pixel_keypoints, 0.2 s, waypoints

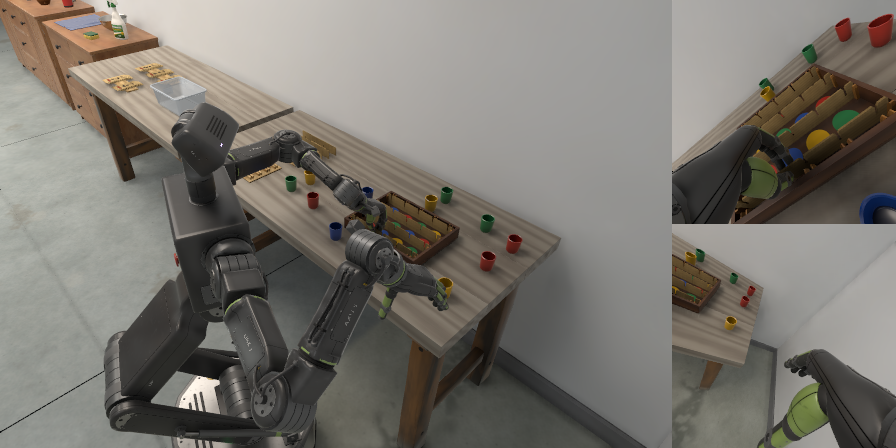R 148 167 955, 0 79 62, 93 -23 30, 96, tips 15 -12 123, 21 106 124, 4 106 125, -13 107 122, -28 104 102. L 128 18 1539, 5 77 63, -75 45 -49, 6, tips 14 -41 124, 24 -62 125, 7 -62 125, -11 -43 56, -22 -42 51. Base. Camera 1012, 0 -79 -62

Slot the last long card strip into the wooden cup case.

R577556500 L538457494532506490543496499t501522500i500493500m500492500r501503510l501502508 B500500500
